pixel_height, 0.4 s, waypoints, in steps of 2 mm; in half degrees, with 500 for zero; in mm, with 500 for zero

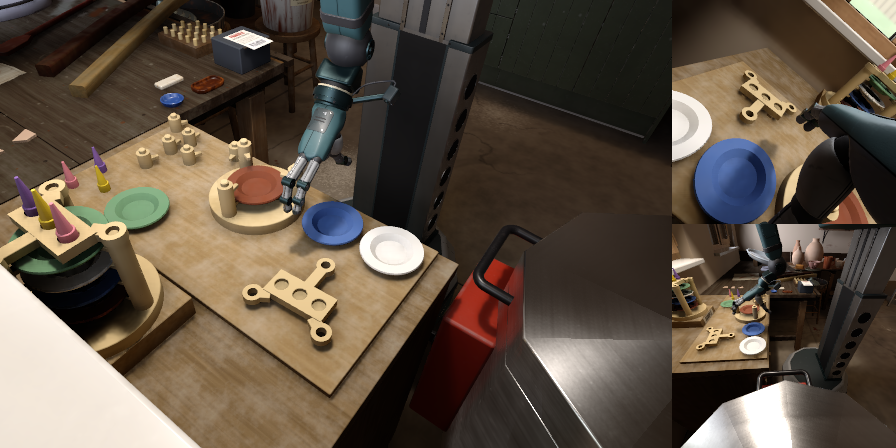R 3 488 585, 6 99 -9, -53 -4 -85, 96, tips 15 -36 107, 21 129 107, 4 130 109. Camera 1294, 4 70 72, 100 -5 0

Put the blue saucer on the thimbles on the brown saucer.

R330221373500494500500t500514512i500485512m500484512
